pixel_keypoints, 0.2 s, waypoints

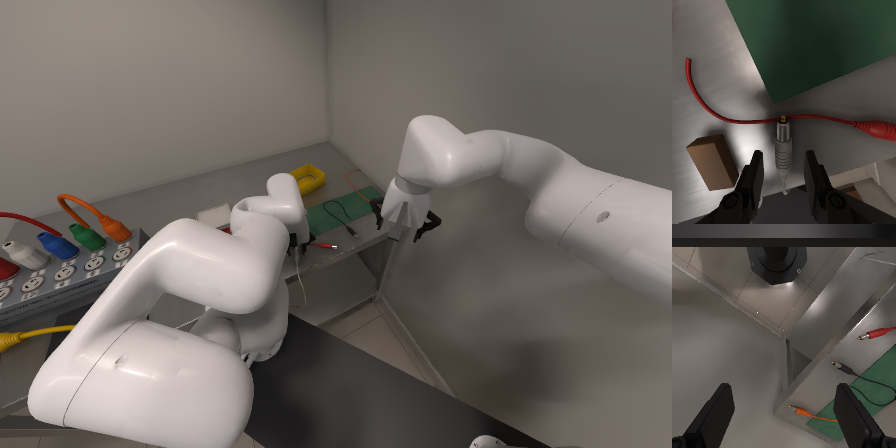R 163 15 588, 0 67 74, -90 -32 29, 89. L -134 82 751, 0 68 74, 99 -8 7, 39. Camera 652, 0 -67 -74

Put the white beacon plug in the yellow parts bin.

L455504516468538514452540515
